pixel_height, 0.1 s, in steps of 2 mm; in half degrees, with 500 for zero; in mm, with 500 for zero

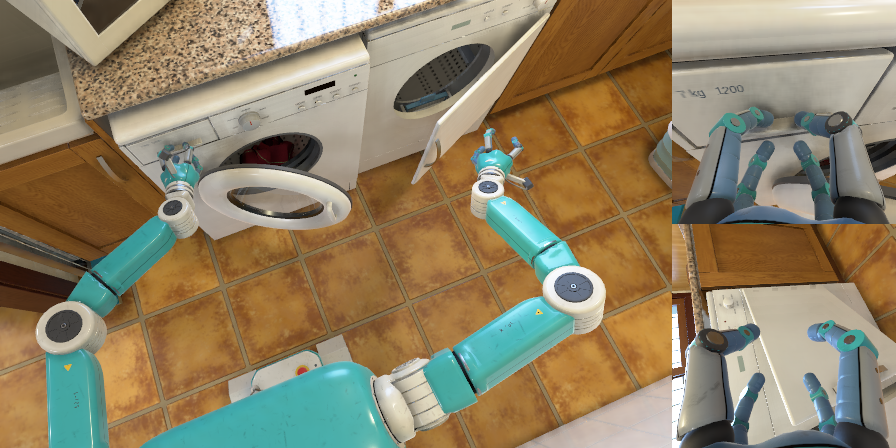R 413 968 519, 36 40 84, -77 64 2, 66, tips 0 -40 123, 39 0 123, 0 39 123, -39 0 123. L -385 942 485, -20 35 91, 64 -66 40, 34, tips 0 23 123, 23 0 123, 0 -24 123, -24 0 123. Camera 1701, 0 95 30, 100 0 0

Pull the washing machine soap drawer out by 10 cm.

R497145366t500501500i500500500m500500500r500500500 L179151379500500500491t500495500i494500500m500505500r505500500
